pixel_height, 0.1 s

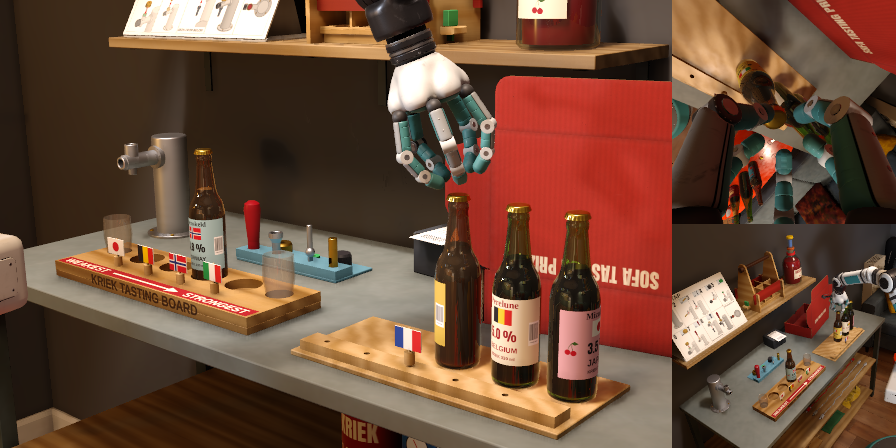R 148 240 1241, 34 94 -6, 51 -24 -82, 41, tips 0 -29 146, 27 -9 146, 17 23 146, -17 23 146, -27 -9 146. Camera 510, -1 24 97, 100 2 0

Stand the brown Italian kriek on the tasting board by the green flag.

R455168271500500500501t500500500i500500500m500501500r500500500l500500500
